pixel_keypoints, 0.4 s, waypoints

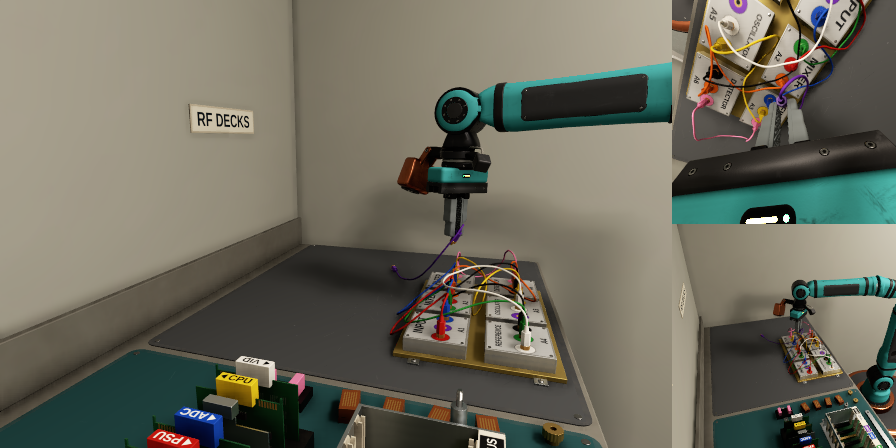R 232 11 843, -2 99 16, -91 5 -42, 11. Base. Camera 342, -1 -98 -19

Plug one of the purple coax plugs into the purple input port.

R588429415603526400599530394 B500500500
